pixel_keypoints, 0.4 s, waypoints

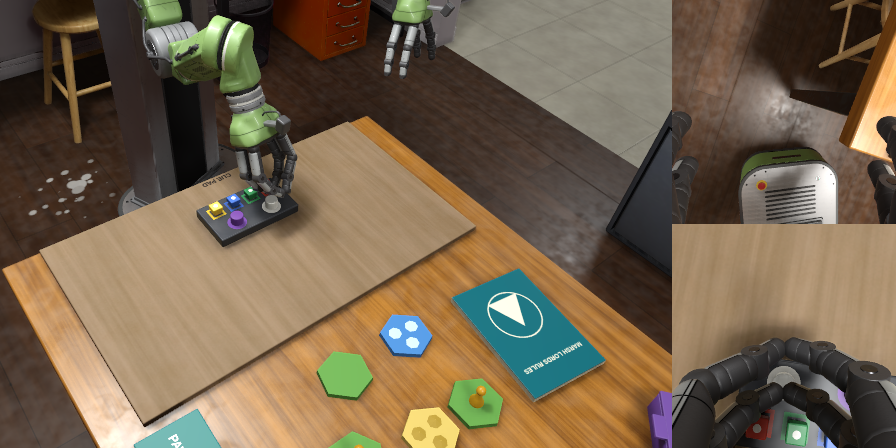R -105 -65 1094, 26 85 45, -67 50 -55, 0, tips 18 -5 146, 18 8 146, -18 5 146, -18 -8 146. L 167 -363 1398, 1 85 53, -52 46 -72, 126, tips 18 74 147, 18 -74 147, -18 -74 147, -18 74 147. Camera 832, 7 -70 -71

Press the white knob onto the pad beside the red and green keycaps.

R417344495443435495435443495t500496500i500503500m500504500r500497500 L576175500
